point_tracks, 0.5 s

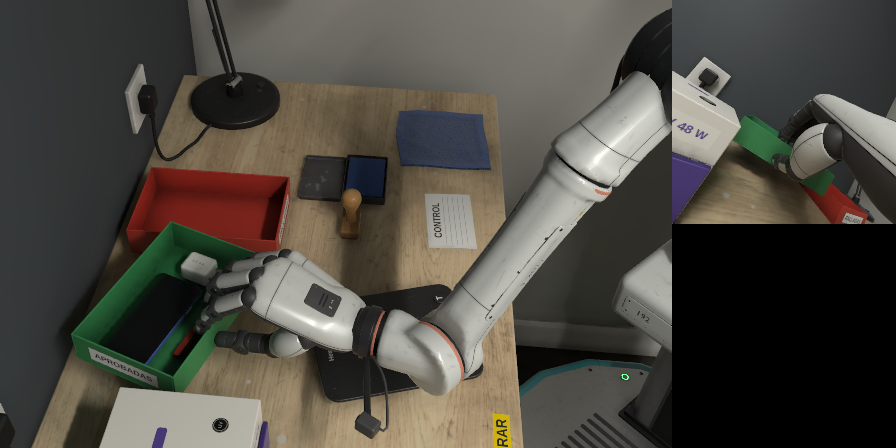R -154 134 1052, -76 25 60, -56 -72 -41, 9, tips 22 46 176, 30 80 178, 5 74 177, -18 77 172, -39 82 154. Camera 1797, 1 -72 -69
0: (282.4, 309.0, 0.980)
1: (222.6, 333.9, 1.058)
2: (208.5, 318.8, 1.046)
3: (0.022, 0.046, 0.176)
4: (0.030, 0.080, 0.178)
5: (0.005, 0.074, 0.177)
6: (-0.018, 0.077, 0.172)
7: (-0.039, 0.082, 0.154)

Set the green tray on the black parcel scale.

0: (286.5, 307.8, 0.978)
1: (223.4, 329.7, 1.054)
2: (213.9, 319.3, 1.046)
3: (0.023, 0.061, 0.172)
4: (0.029, 0.071, 0.175)
5: (0.006, 0.072, 0.175)
6: (-0.018, 0.075, 0.171)
7: (-0.039, 0.082, 0.155)
